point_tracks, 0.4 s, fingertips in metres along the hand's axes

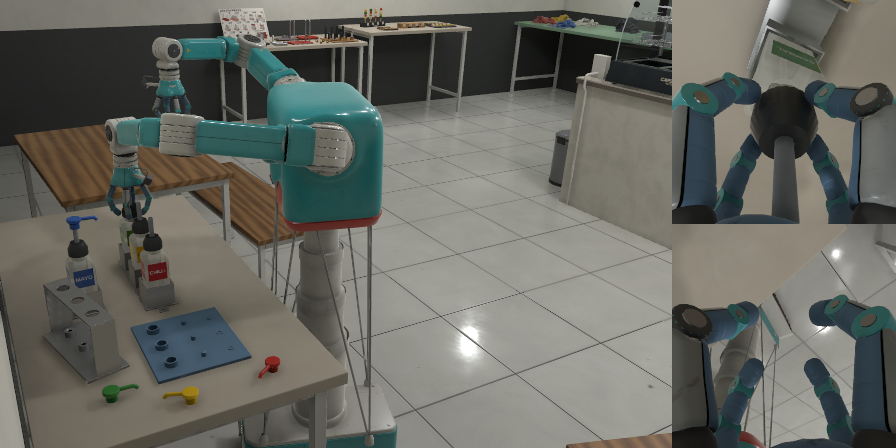R -507 -325 2083, -1 92 39, 85 -20 49, 49, tips 0 -31 123, 31 0 123, 0 31 123, -31 0 123. L -540 -35 1759, -2 92 38, 13 38 -92, 44, tips 0 28 123, 30 0 123, 0 -29 123, -30 0 123. Base. Camera 825, 2 -92 -39
0: (169.0, 79.9, 2.036)
1: (161.3, 120.0, 2.066)
2: (182.8, 117.3, 2.100)
3 thumb: (0.000, -0.031, 0.123)
4 index: (0.031, 0.000, 0.123)
5 middle: (0.000, 0.031, 0.123)
6 ring: (-0.031, 0.000, 0.123)
10: (125.2, 166.1, 1.713)
11: (127.7, 214.3, 1.730)
12: (131.3, 205.5, 1.788)
13 thumb: (0.000, 0.028, 0.123)
14 index: (0.030, 0.000, 0.123)
15 middle: (0.000, -0.029, 0.123)
16 ring: (-0.030, 0.000, 0.123)
base: (0.000, 0.000, 0.000)

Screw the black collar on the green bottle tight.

0: (169.0, 79.9, 2.036)
1: (161.3, 120.0, 2.066)
2: (182.7, 117.4, 2.100)
10: (124.9, 166.3, 1.713)
11: (129.3, 213.2, 1.738)
12: (129.5, 206.8, 1.780)
13 thumb: (0.000, 0.027, 0.124)
14 index: (0.026, 0.000, 0.123)
15 middle: (0.000, -0.027, 0.123)
16 ring: (-0.024, 0.000, 0.123)
